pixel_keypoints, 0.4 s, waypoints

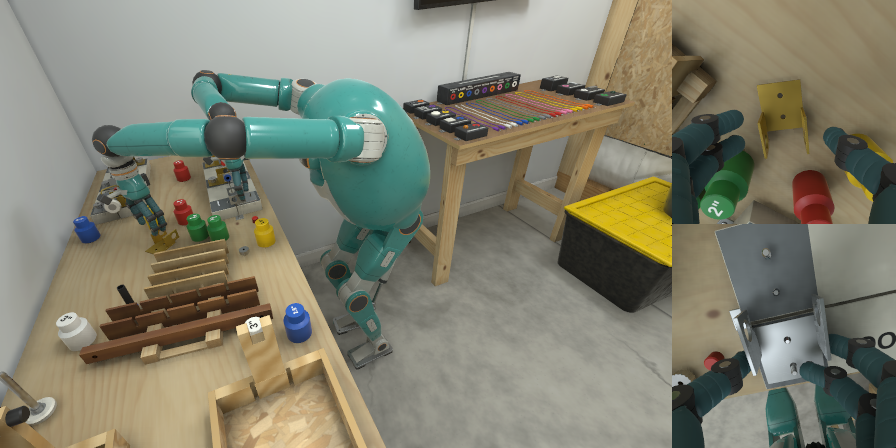R -291 -102 1083, 7 81 58, -21 -56 80, 44, tips 0 -32 145, 12 39 147, -12 20 144. L -502 0 941, 7 82 57, -82 -28 50, 64, tips 0 41 146, 12 -40 147, -12 -40 147. Base. Camera 1443, -7 -82 -57

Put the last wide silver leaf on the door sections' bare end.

R395383482405446478405430486t500495500i500505500m500506500 L297442504306493506324507501t500500500i500500500m500500500 B500500500
